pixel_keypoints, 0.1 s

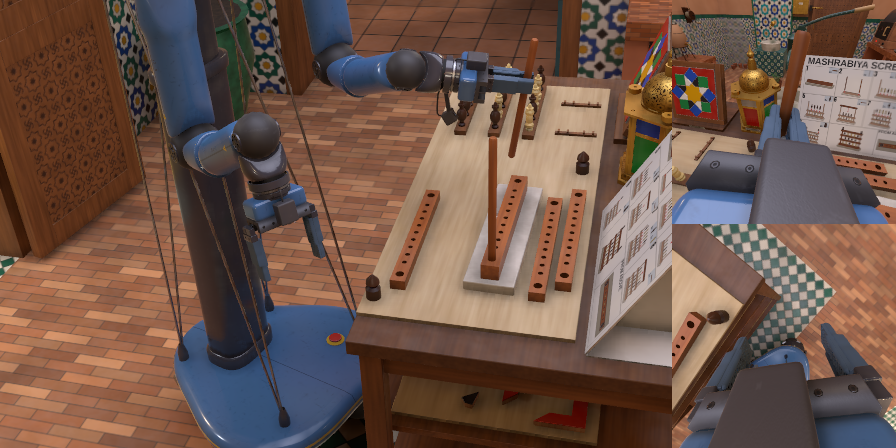R -75 63 1581, 24 92 32, -85 35 -40, 94. L 351 -261 1735, 99 12 -7, -13 69 -71, 13. Base. Camera 1890, -8 -83 -55

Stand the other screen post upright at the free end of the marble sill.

R436455500 L620291495686295499685286495 B500500500
